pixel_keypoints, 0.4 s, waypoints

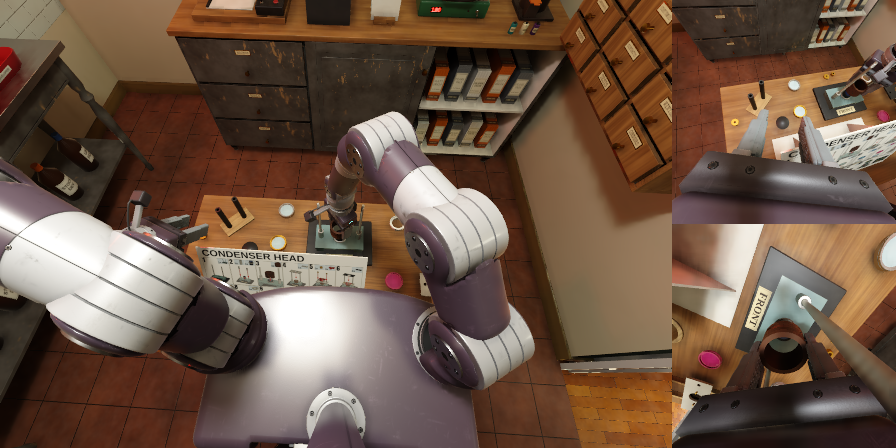R 12 9 899, 1 46 89, -56 -74 38, 56. L -333 5 688, 30 -23 93, 90 39 -19, 44. Base. Head 3 63. Camera 932, 0 -45 -89

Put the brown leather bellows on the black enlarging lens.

R503478519509519519497496514 L312523500 B500500500 E500500
